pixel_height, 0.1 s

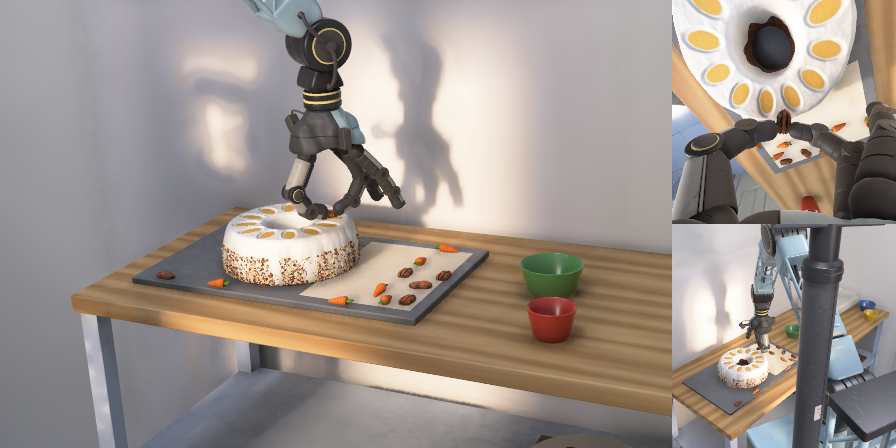R -41 555 1713, 1 100 1, 84 -1 55, 12, tips 0 -20 158, 30 111 167, 0 16 160, -30 111 167. Base. Camera 669, -2 32 95, 100 6 0

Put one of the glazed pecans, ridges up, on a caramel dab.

R314209122500501501488t500502499i500500500m500496499r500500500 B500500500
